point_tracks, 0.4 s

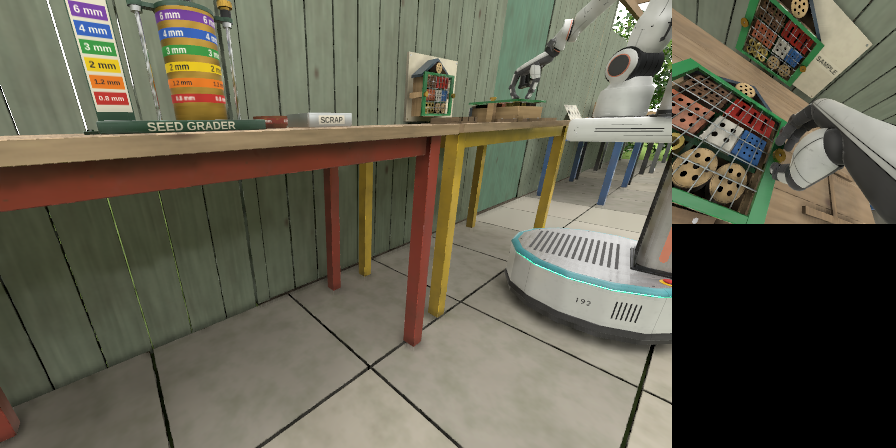R 948 -653 1428, 0 93 37, -53 -31 79, 33, tips 22 39 177, 33 94 178, 9 94 178, -14 57 94, -30 55 84. Base. Camera 807, -2 -94 -33
0: (526.8, 68.2, 1.384)
1: (526.5, 94.6, 1.407)
2: (515.5, 95.2, 1.449)
3: (0.022, 0.039, 0.177)
4: (0.033, 0.094, 0.178)
5: (0.009, 0.094, 0.178)
6: (-0.014, 0.057, 0.094)
7: (-0.030, 0.055, 0.084)
base: (0.000, 0.000, 0.000)

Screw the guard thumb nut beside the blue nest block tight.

0: (527.0, 68.3, 1.387)
1: (527.0, 94.8, 1.415)
2: (514.9, 95.1, 1.444)
3: (0.022, 0.040, 0.177)
6: (-0.014, 0.057, 0.093)
7: (-0.030, 0.056, 0.084)
